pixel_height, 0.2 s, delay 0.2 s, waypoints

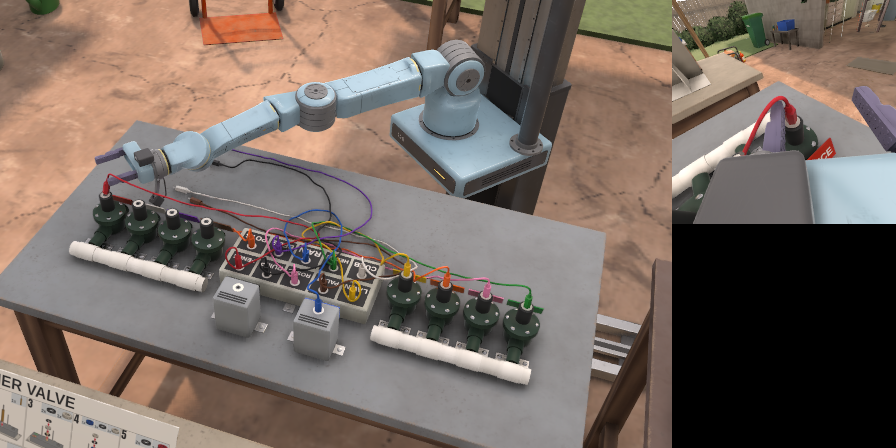R -454 1126 1291, -84 0 -54, -54 -6 84, 68. Base. Camera 1268, 2 69 72, 100 -3 0

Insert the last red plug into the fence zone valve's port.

R114180140501495498500 B500500500
